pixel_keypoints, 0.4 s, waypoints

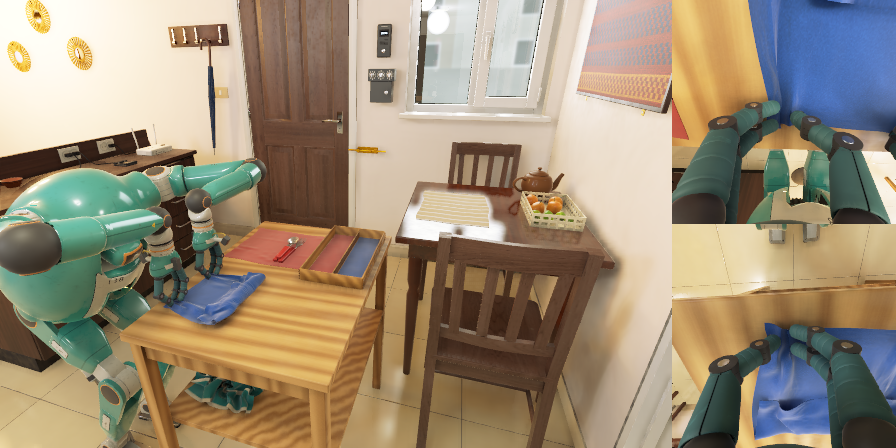R -450 207 1008, 1 92 39, 31 -38 87, 10, tips 0 -12 145, 12 14 147, -12 15 147. L -391 150 1143, 2 92 38, -32 37 -87, 12, tips 0 16 146, 12 -13 147, -12 -13 146. Base. Camera 1356, -1 -92 -39

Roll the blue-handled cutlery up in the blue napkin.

R330553504336614508341608499t500508500i500492500m500491500 L368520497373573502376569494t500493500i500508500m500507500
